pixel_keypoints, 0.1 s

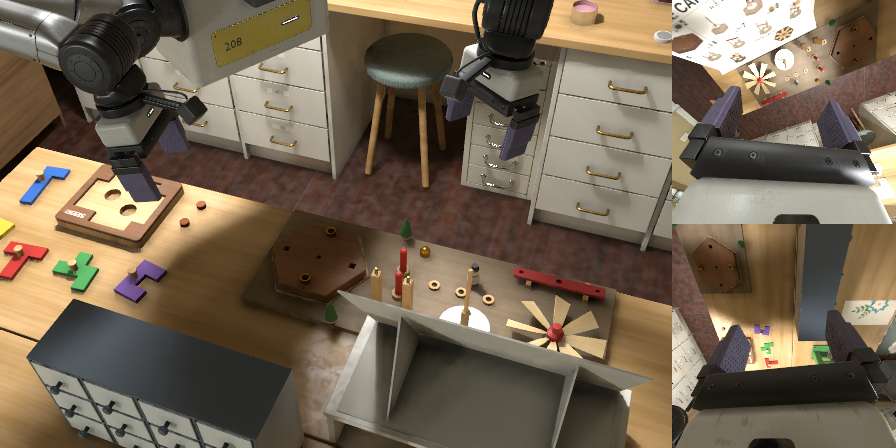R -235 -76 962, 26 73 64, -21 69 -70, 94. L 199 -127 953, -9 76 64, -56 -57 60, 94. Base. Camera 1149, -5 -70 -72

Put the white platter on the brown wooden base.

R285302500340376500308456500 L669232501619326500678389500 B519512454
